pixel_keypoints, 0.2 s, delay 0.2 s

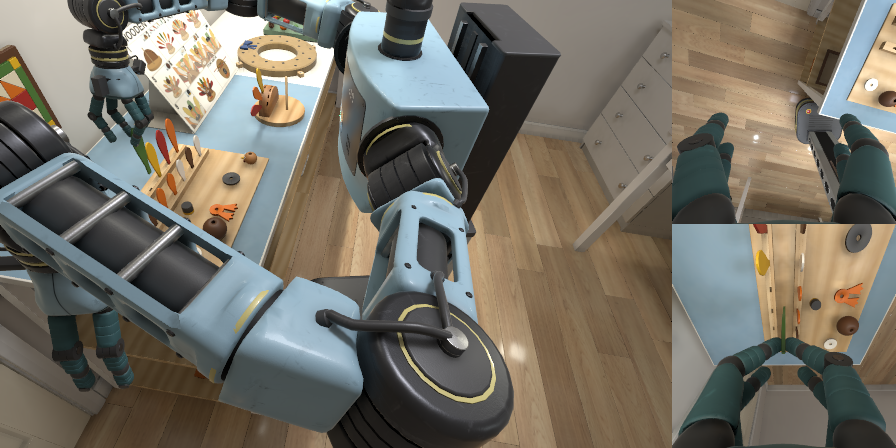R -422 -183 733, -12 79 60, 98 17 -3, 0, tips 18 -8 131, 19 7 131, -19 23 131, -19 -23 131. L -242 105 407, -8 65 76, -10 -76 64, 112, tips 19 66 131, 19 -66 131, -19 -66 131, -19 66 131. Base. Camera 1468, 8 -65 -75

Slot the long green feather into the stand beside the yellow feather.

R317208565323299559333302559t500508496i500487493m500499500r500500500 L236545500301565500269727499
